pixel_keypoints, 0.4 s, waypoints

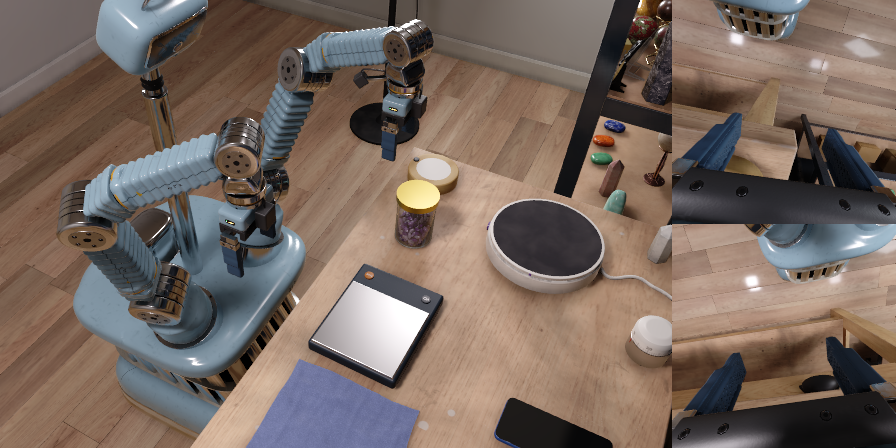R -147 44 1147, -1 71 70, 46 -62 63, 94. L 132 -175 1372, -1 71 70, 46 -62 63, 94. Camera 1743, 1 -71 -70

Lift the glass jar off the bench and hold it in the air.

R408433475 L567275478573329480551374479
